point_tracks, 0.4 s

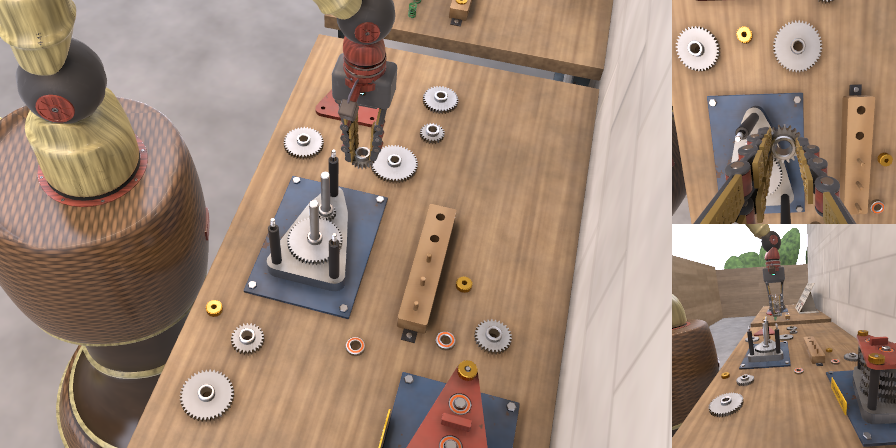R 45 -129 1331, 1 59 81, 96 21 -17, 25. Camera 2018, 0 -59 -80
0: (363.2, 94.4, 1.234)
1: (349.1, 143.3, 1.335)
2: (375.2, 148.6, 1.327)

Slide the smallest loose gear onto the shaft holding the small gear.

0: (323.8, 102.7, 1.213)
1: (314.5, 152.4, 1.313)
2: (335.3, 156.9, 1.307)
